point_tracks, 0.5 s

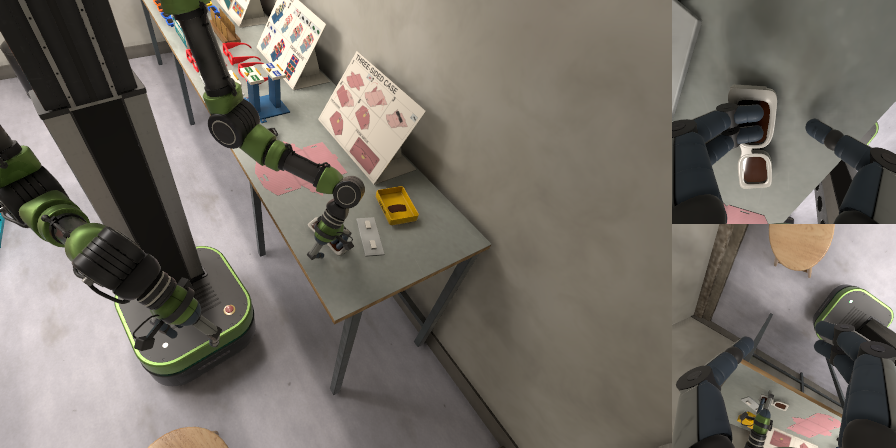R -274 213 751, 2 64 77, -95 -23 23, 67, tips 0 -43 145, 12 42 146, -12 41 146. L -20 81 1164, -1 56 83, -74 55 -38, 41, tips 0 30 130, 12 -28 129, -12 -28 129. Base. Camera 949, 8 -64 -76
0: (171.6, 303.0, 0.659)
1: (212.8, 340.0, 0.741)
2: (173.8, 326.5, 0.761)
3: (0.000, -0.043, 0.145)
4: (0.012, 0.042, 0.146)
5: (-0.012, 0.041, 0.146)
10: (328.0, 228.0, 1.064)
11: (320.5, 256.1, 1.152)
12: (335.8, 244.4, 1.175)
13: (0.000, 0.030, 0.130)
14: (0.012, -0.028, 0.129)
15: (-0.012, -0.028, 0.129)
base: (0.000, 0.000, 0.000)

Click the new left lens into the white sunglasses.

0: (171.0, 303.1, 0.659)
1: (212.4, 340.1, 0.741)
2: (173.1, 326.4, 0.761)
3: (0.000, -0.044, 0.145)
5: (-0.012, 0.042, 0.146)
10: (327.2, 232.5, 1.083)
11: (319.2, 260.2, 1.170)
12: (335.0, 248.1, 1.194)
13: (0.000, 0.031, 0.129)
14: (0.012, -0.030, 0.132)
15: (-0.012, -0.030, 0.133)
